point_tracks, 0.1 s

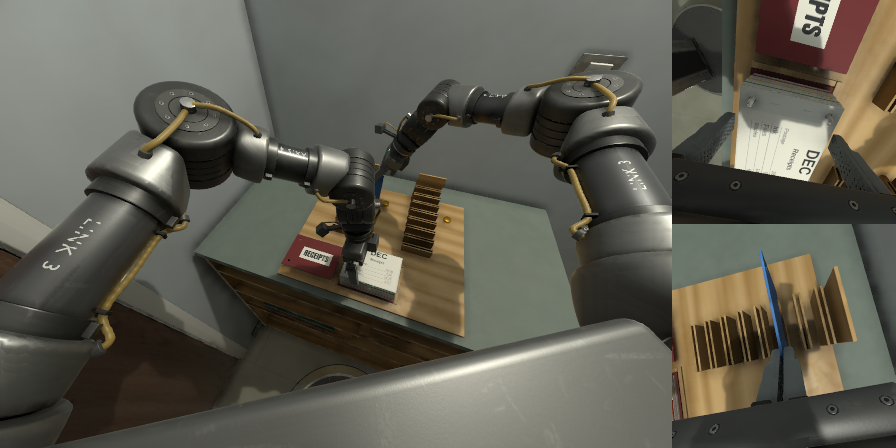R 134 -159 745, -41 45 79, 34 -73 59, 2. L 67 100 603, 13 66 74, 34 -73 59, 110. Base. Camera 611, 0 -63 -78
0: (398.2, 149.7, 0.650)
1: (374.5, 177.3, 0.739)
2: (376.0, 173.3, 0.752)
10: (357.5, 232.2, 0.514)
11: (366.0, 241.2, 0.641)
12: (352.9, 281.6, 0.565)
base: (0.000, 0.000, 0.000)

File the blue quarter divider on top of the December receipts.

0: (398.7, 148.0, 0.646)
1: (374.8, 175.7, 0.735)
2: (376.2, 172.0, 0.747)
10: (357.4, 230.6, 0.506)
11: (366.4, 239.2, 0.633)
12: (353.1, 280.3, 0.559)
